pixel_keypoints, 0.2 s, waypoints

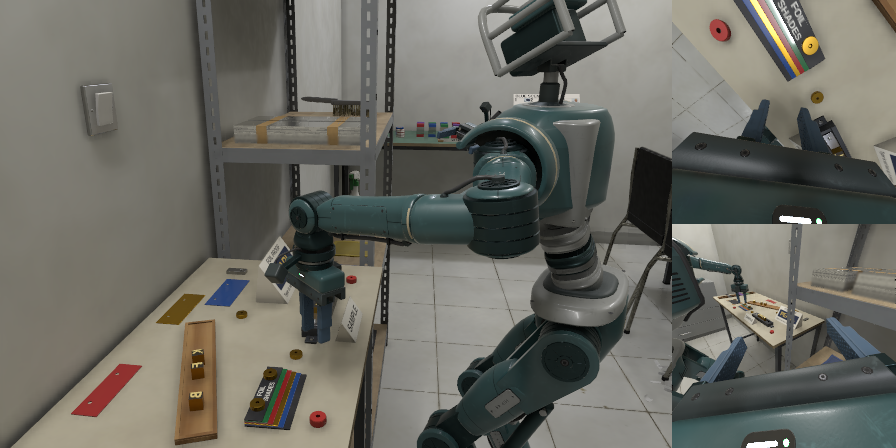R 351 -238 1509, -77 27 -58, -63 -47 62, 110. L -35 179 885, 1 95 32, -58 -26 77, 40. Base. Camera 534, -1 -95 -31

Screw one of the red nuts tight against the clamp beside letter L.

R643366500 L477578441475666449484695437
